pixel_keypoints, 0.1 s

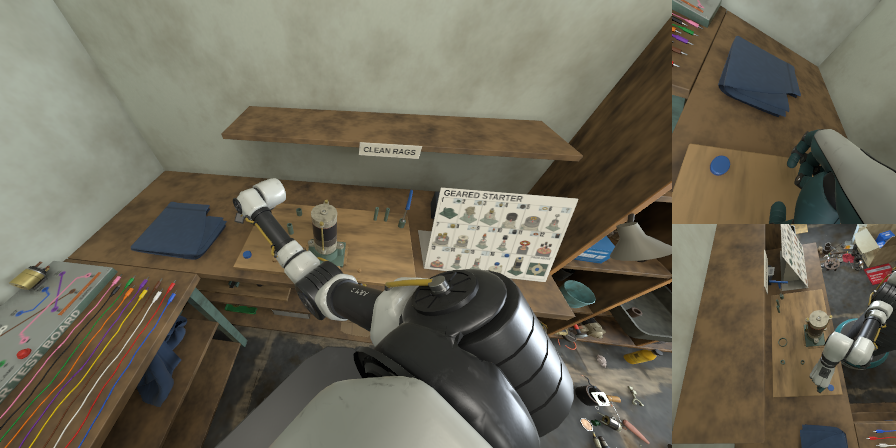R -279 11 806, 0 68 74, -82 -42 39, 26, tips 16 18 107, 16 76 108, 6 43 74, -10 40 66, -21 39 60. Base. Head -43 47. Camera 728, 0 -68 -73

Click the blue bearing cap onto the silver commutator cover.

R405484515419521516413515511t500501500i500500500m500500500l500500499 B500500500
